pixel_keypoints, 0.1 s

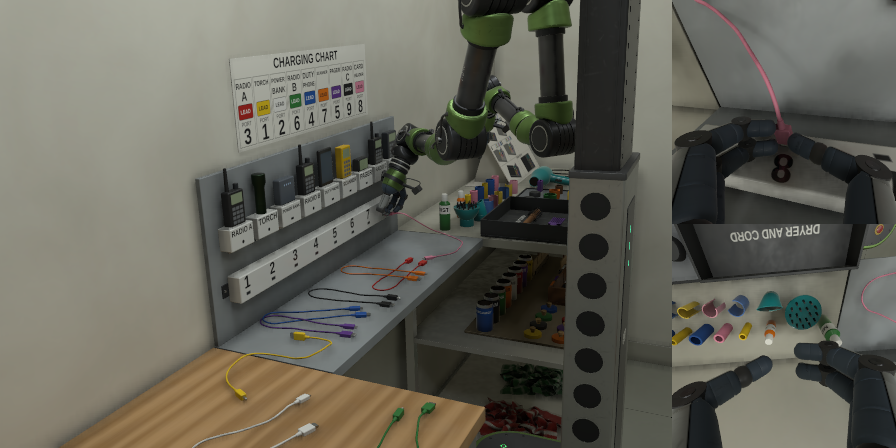R 455 -216 2232, -14 92 37, -48 26 -84, 21, tips 0 -20 130, 12 18 131, -12 18 131. L 157 -29 2061, -10 83 56, -58 41 -70, 9, tips 0 12 126, 12 -16 129, -12 -12 132. Base. Camera 646, -6 -96 -27

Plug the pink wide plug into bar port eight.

R647344501640397501636400501t500499500i500501500m500500500 L558433500550487501554482498t500485490i500515494m500514491 B500500500
